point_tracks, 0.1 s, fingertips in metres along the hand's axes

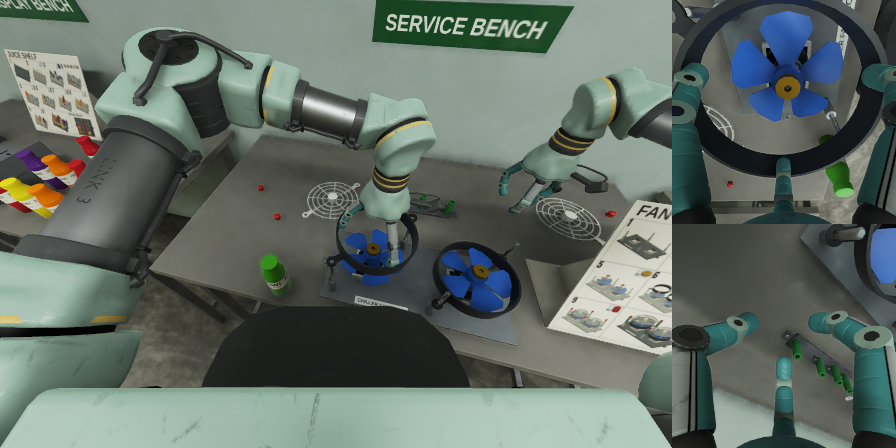R 455 -61 564, 0 62 79, -100 -5 5, 53, tips 0 -35 146, 30 17 147, -30 17 146. L 92 18 505, 0 61 79, 24 77 -59, 142, tips 0 80 141, 69 -41 147, -69 -41 148. Base. Head 0 52. Camera 583, 0 -62 -79
0: (552.3, 158.7, 0.469)
1: (531.0, 199.5, 0.562)
2: (500.9, 198.1, 0.565)
3 thumb: (0.000, -0.035, 0.146)
4 index: (0.030, 0.017, 0.147)
5 middle: (-0.030, 0.017, 0.146)
10: (385.3, 193.0, 0.410)
11: (389.5, 262.5, 0.457)
12: (364.3, 205.2, 0.553)
13 thumb: (0.000, 0.080, 0.141)
14 index: (0.069, -0.041, 0.147)
15 middle: (-0.069, -0.041, 0.148)
base: (0.000, 0.000, 0.000)
head: (0.001, 0.902)

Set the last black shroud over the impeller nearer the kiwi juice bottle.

0: (552.2, 158.7, 0.469)
1: (531.1, 199.6, 0.562)
2: (500.8, 198.1, 0.565)
3 thumb: (0.000, -0.035, 0.147)
4 index: (0.030, 0.018, 0.147)
5 middle: (-0.030, 0.018, 0.147)
10: (384.6, 193.6, 0.411)
11: (389.2, 263.2, 0.457)
12: (364.0, 206.1, 0.554)
13 thumb: (0.000, 0.134, 0.096)
14 index: (0.118, -0.071, 0.089)
15 middle: (-0.118, -0.071, 0.089)
